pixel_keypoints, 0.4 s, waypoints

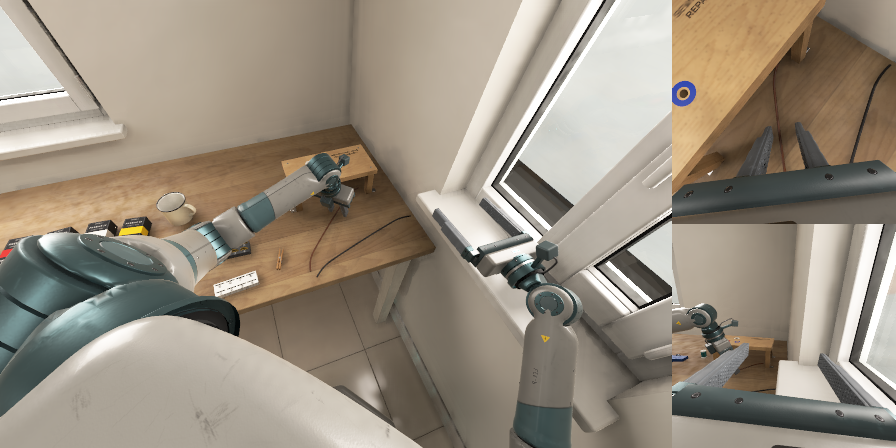R 303 -34 653, -34 -69 64, 94 -21 27, 128. L 8 -47 933, 15 34 93, 90 34 -27, 42. Camera 1491, 0 -62 -79

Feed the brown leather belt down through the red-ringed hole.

R660533500599486500649468500 L496459512510485511493477510
